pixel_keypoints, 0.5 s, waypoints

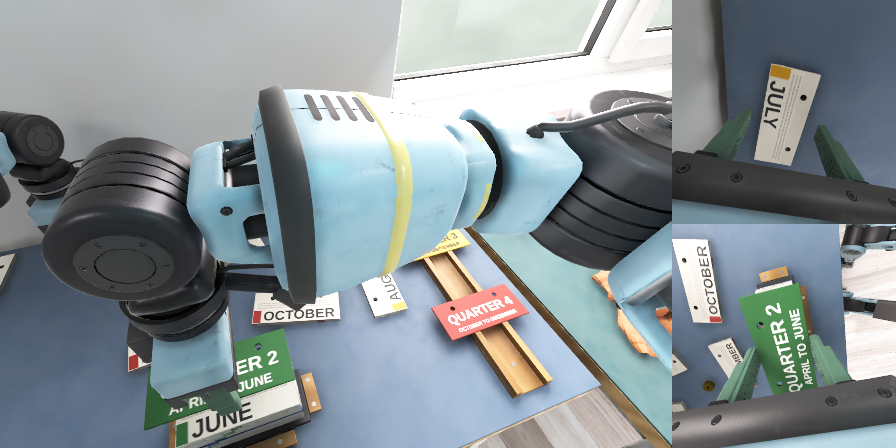R -112 146 330, 0 72 69, 31 66 -68, 58. L -440 31 599, -1 72 69, 21 68 -71, 75. Base. Head 0 44. Camera 1239, 0 -72 -69

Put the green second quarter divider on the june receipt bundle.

R356625525389673511394773528 L223446500253553500268498500 B500500500
